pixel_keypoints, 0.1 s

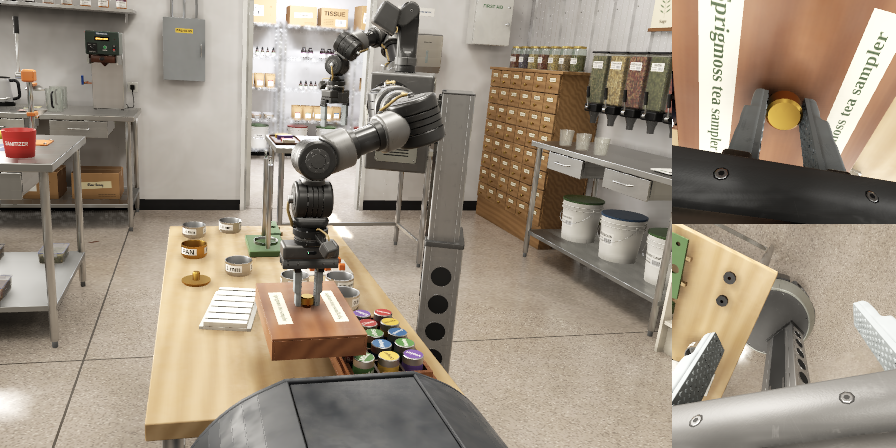R -7 -377 2290, -6 96 26, 62 -17 77, 110. L -59 152 1246, -6 96 26, -97 1 -24, 27. Base. Camera 625, 6 -96 -26

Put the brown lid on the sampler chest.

R499299501486349500508347500 L500524510488609511505608509 B500500500
